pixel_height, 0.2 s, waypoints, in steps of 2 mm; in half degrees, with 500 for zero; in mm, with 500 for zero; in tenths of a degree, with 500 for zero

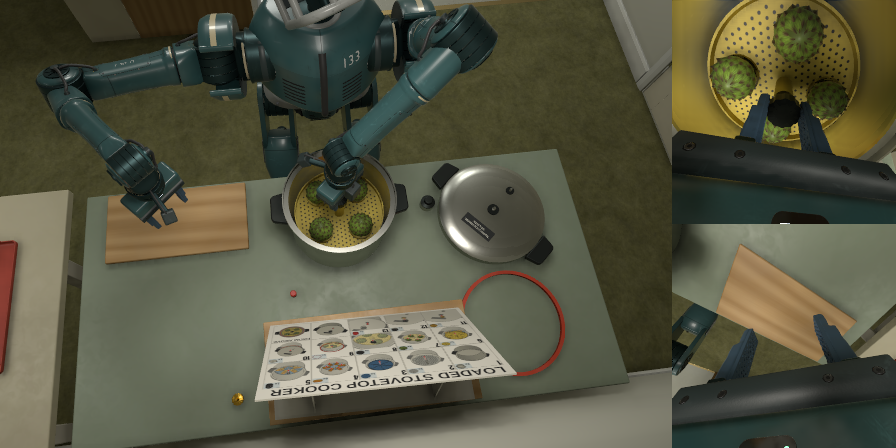R -351 939 368, 0 100 0, -63 0 -78, 68. L 17 1024 430, 0 100 0, 62 0 79, 34. Base. Camera 1962, 1 94 34, 100 -1 0

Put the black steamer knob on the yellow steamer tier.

R168209511 L338199467500500500489 B500500500
